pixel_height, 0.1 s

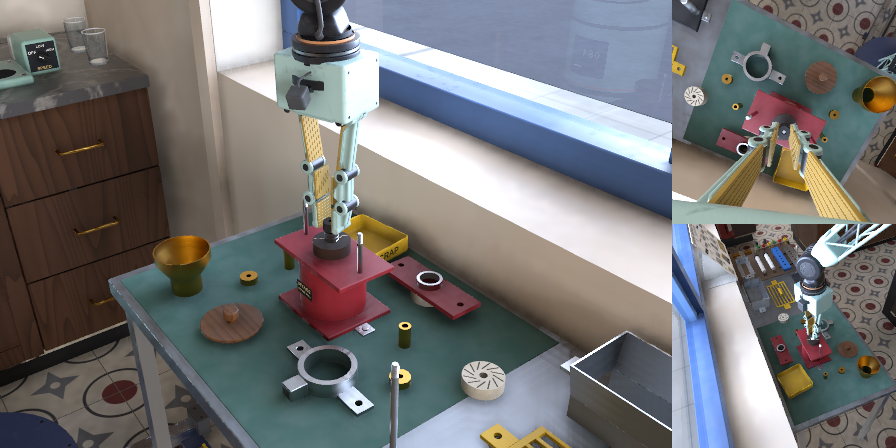R -18 508 933, 0 100 0, -80 0 60, 22. Base. Camera 677, -1 49 87, 100 2 0

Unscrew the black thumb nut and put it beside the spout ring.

R330212168500459500478 B500500500
